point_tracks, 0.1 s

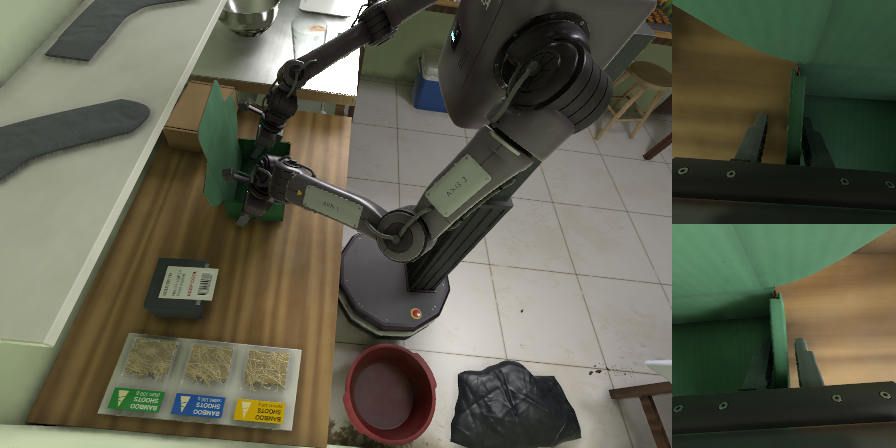R -248 -225 1048, -51 45 73, 1 -85 53, 22. L -256 -23 931, -54 49 69, 2 -81 59, 34. Base. Camera 824, 10 -52 -85
0: (269.2, 124.5, 0.961)
1: (253.9, 155.3, 1.037)
2: (255.8, 145.2, 1.060)
10: (258.5, 190.4, 0.848)
11: (243.6, 207.0, 0.947)
12: (240.1, 222.7, 0.915)
base: (0.000, 0.000, 0.000)

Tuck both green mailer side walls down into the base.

0: (268.7, 124.7, 0.961)
1: (253.7, 154.7, 1.039)
2: (255.3, 146.1, 1.059)
10: (260.7, 194.4, 0.864)
11: (244.8, 210.7, 0.961)
12: (241.4, 226.0, 0.928)
base: (0.000, 0.000, 0.001)
